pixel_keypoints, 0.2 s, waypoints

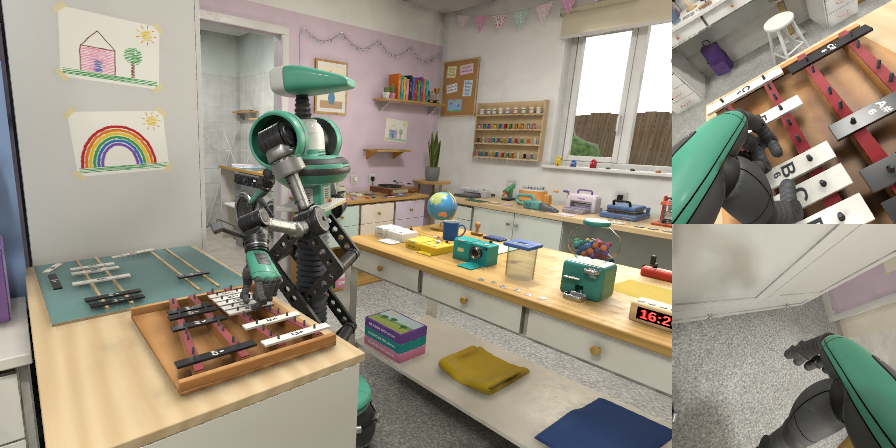R -350 -30 1969, 24 94 26, -94 15 31, 96, tips 15 -12 123, 21 106 124, 4 106 125, -13 107 122, -28 104 102. L -204 199 1000, -22 97 6, -58 -18 80, 14, tips 17 -26 106, 17 -68 107, 7 -43 73, -9 -41 63, -21 -39 58. Base. Camera 442, 3 -98 -20

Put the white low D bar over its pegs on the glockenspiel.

R417452500t500500500 L424551500410620503418629497t500501500i500500500m500500501r500500502l500500502 B500500500
